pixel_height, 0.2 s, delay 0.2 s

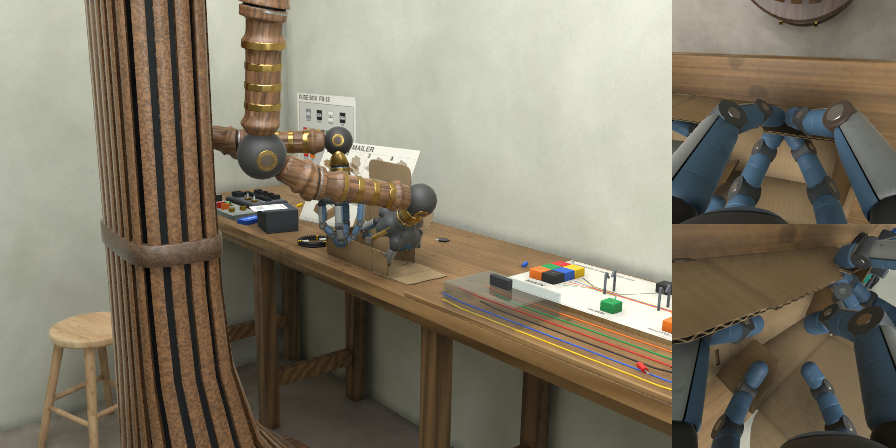R 131 531 2000, -25 58 78, 20 -76 62, 65, tips 0 -42 179, 42 0 179, 0 42 179, -40 0 178. L 16 538 2041, 5 98 -19, -98 8 16, 3, tips 0 14 177, 14 2 176, 1 -9 178, -9 1 178. Base. Camera 594, 0 23 97, 100 1 0

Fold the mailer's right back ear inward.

R395245070483503502501t500500500i500500499m501501500r498501501 L343242050500500501497t496483489i487487493m494537469r536510470 B500500500
